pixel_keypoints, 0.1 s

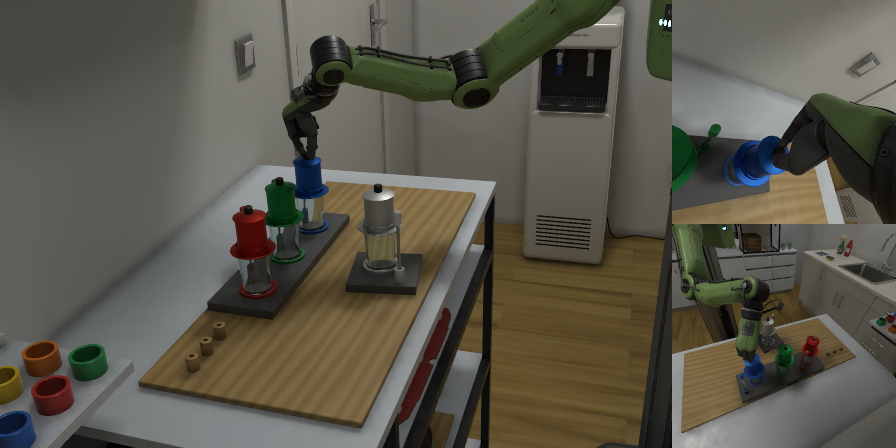R -59 -143 1528, 15 86 48, -64 -29 71, 3, tips 15 33 124, 16 58 125, 6 44 65, -10 42 58. Base. Camera 709, -6 -90 -42

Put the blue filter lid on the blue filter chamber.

R459307500472393502467391499t500504499i500496500m500500500r500499501 B500500500
